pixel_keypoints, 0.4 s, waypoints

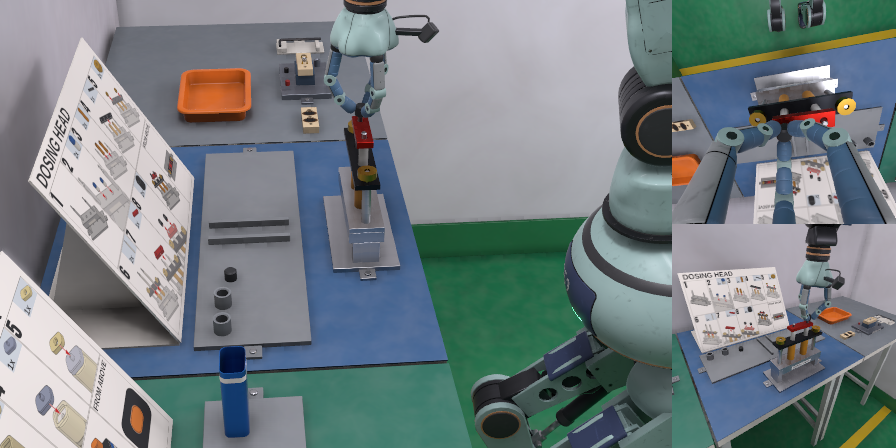R 39 -176 1330, -1 83 56, -56 46 -68, 12, tips 0 -13 146, 12 7 146, -14 8 146. Camera 811, 1 -83 -56

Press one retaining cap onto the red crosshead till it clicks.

R527213504529324500521331507t500510495i488493493m513492493
